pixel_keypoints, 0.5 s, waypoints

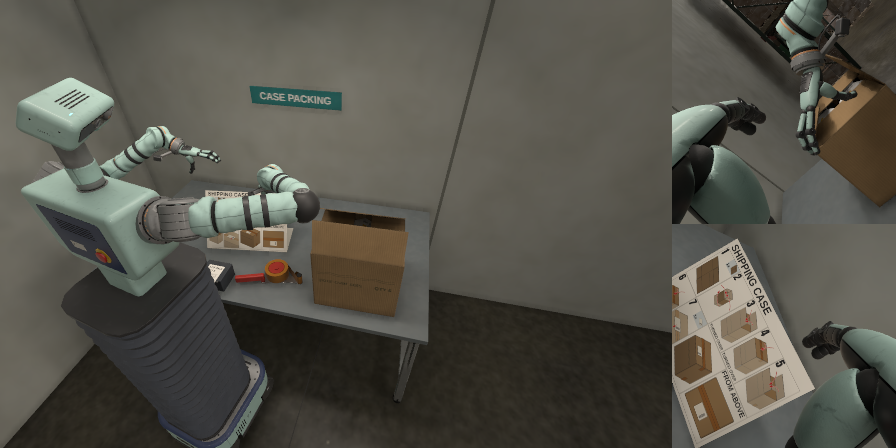R -279 -88 1258, -2 74 68, -41 -63 67, 81, tips 13 -31 89, 18 110 90, 4 110 91. L -514 -217 1246, 42 73 53, -90 25 37, 81, tips 12 31 88, 18 -110 90, 3 -111 91. Base. Camera 1157, 0 -77 -64

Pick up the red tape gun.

R431493595437537586432515586t500500499i500500500m500500500 L350378500t500500500m500500501 B500500500
